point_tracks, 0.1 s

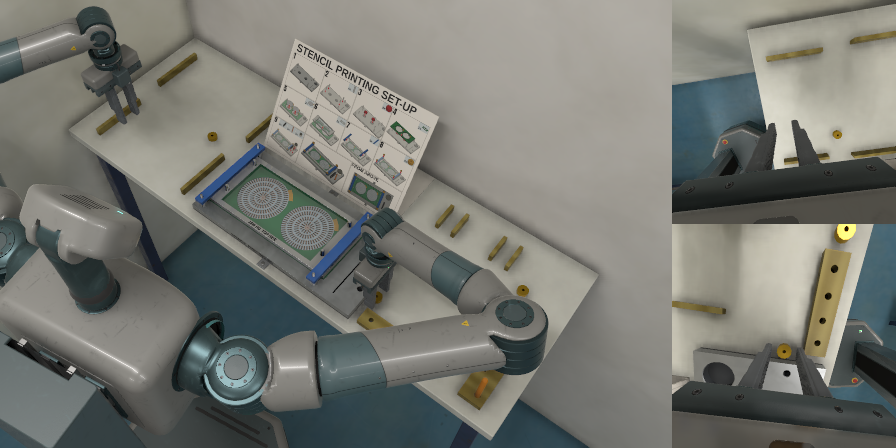R 93 158 1484, 0 57 82, -62 65 -44, 44. L -510 -271 1613, 0 56 83, 62 -65 44, 29. Base. Camera 1339, 0 -56 -83
0: (378.9, 265.9, 1.385)
1: (384.4, 283.4, 1.499)
2: (367.5, 303.2, 1.470)
10: (113.3, 76.0, 1.513)
11: (134.5, 106.9, 1.623)
12: (119.2, 118.3, 1.602)
base: (0.000, 0.000, 0.000)

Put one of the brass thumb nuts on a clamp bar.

0: (378.3, 268.0, 1.392)
1: (383.9, 285.2, 1.505)
2: (367.1, 304.9, 1.476)
10: (113.2, 76.0, 1.513)
11: (134.4, 106.9, 1.623)
12: (119.1, 118.3, 1.601)
